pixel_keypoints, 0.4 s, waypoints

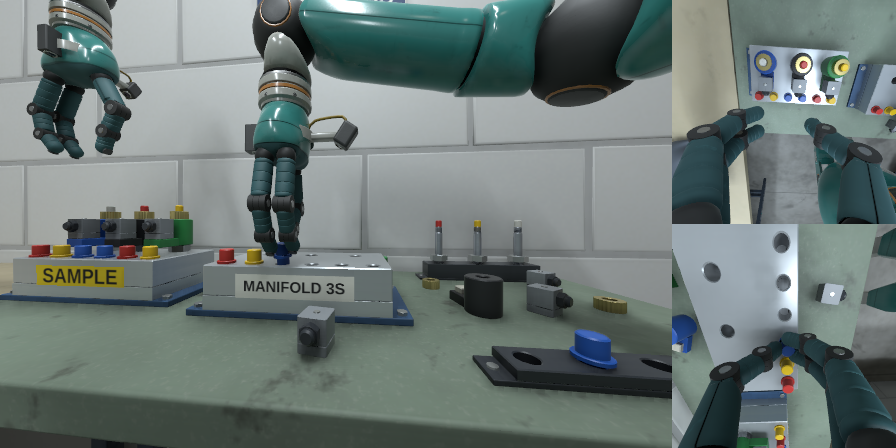R -59 18 259, 0 100 0, -10 0 -99, 1, tips 0 -9 145, 12 6 145, -12 13 147. L -357 -114 318, 1 100 1, 99 -1 -10, 44, tips 0 32 146, 12 -30 147, -12 -30 147. Base. Head 6 0. Camera 104, 0 -100 0

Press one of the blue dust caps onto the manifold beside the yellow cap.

R451393509452545502447548520t500521489i500490496m500476488 L249253502270378499229380501t500500500i500500500m500500500 B500500500 E500500
